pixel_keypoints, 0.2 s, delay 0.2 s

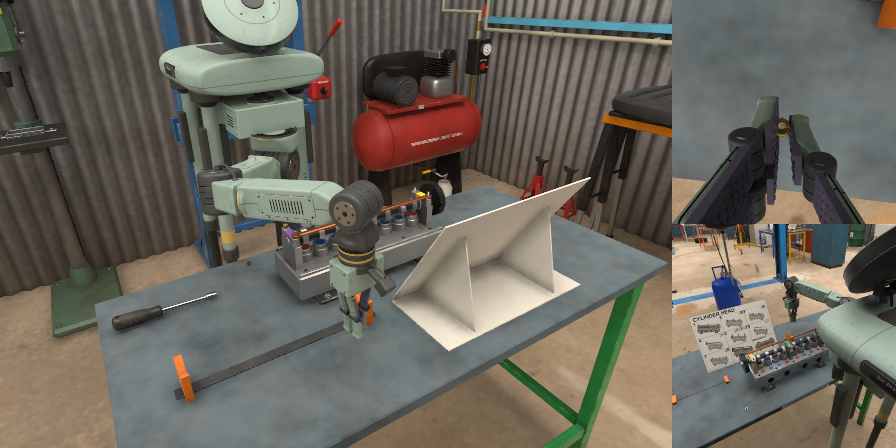R 40 188 838, 3 89 46, 78 -31 54, 7. Base. Camera 652, -3 -88 -47

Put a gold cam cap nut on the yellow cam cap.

R520540477516627480524620477 B500500500
